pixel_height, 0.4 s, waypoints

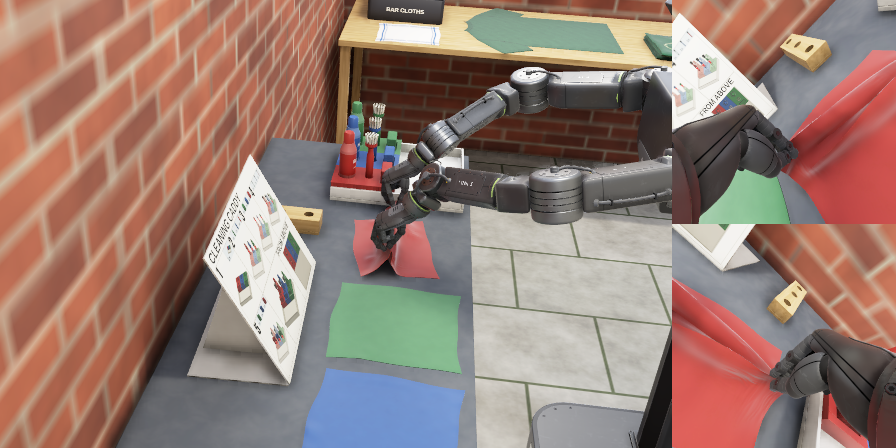R 184 930 1724, 0 100 -1, -99 0 13, 0, tips 12 29 106, 20 39 105, 6 42 106, -9 36 47, -18 35 43. L 159 931 1524, 0 100 0, 99 0 -13, 0, tips 11 -38 100, 19 -34 102, 5 -47 103, -8 -36 47, -18 -35 43. Base. Camera 996, 2 50 87, 100 -4 0

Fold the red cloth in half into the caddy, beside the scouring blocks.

R393195087t504534483i494486493m497484490r500499500l501499501 L388237086t505484492i495508495m500509496r500500500l500500500 B500500500
